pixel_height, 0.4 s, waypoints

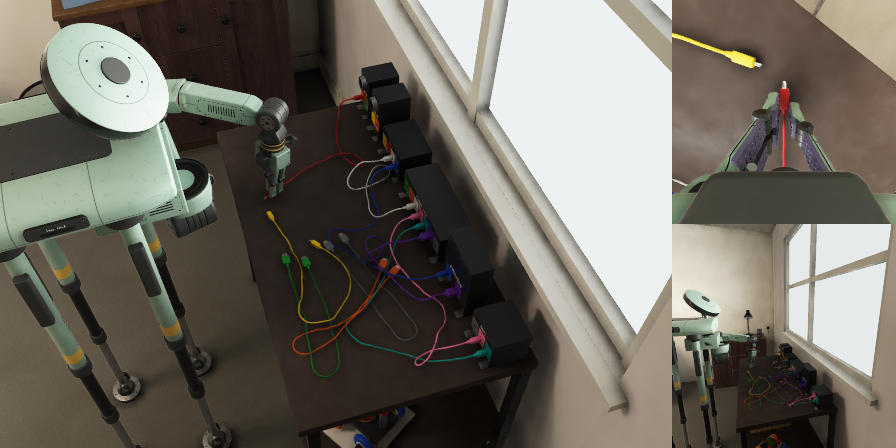R -214 1447 1332, -8 99 -9, -73 0 68, 11. Base. Camera 1483, -2 77 64, 100 3 0

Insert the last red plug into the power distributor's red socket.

R282170092499543501489 B500500500
